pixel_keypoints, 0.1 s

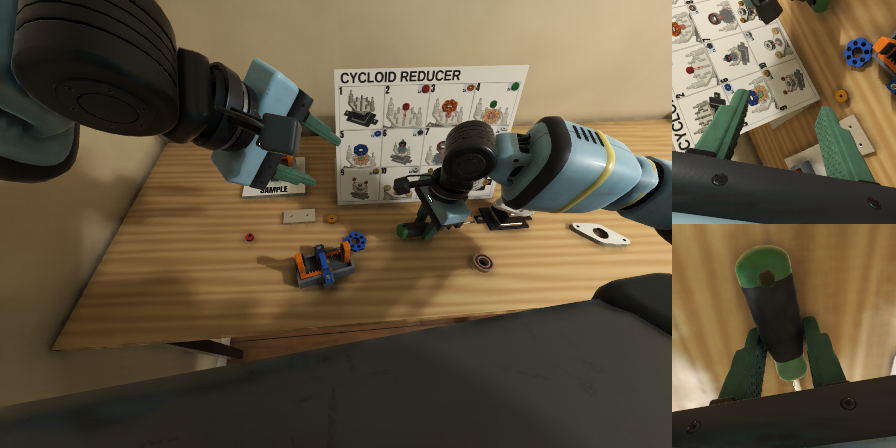R 201 9 514, -1 58 82, -20 -80 56, 31. L -25 -91 313, 56 6 83, -55 77 32, 56. Base. Camera 466, 0 -57 -82

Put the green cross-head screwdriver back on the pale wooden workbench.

R606452508588511524583500490 L403345501 B500500500
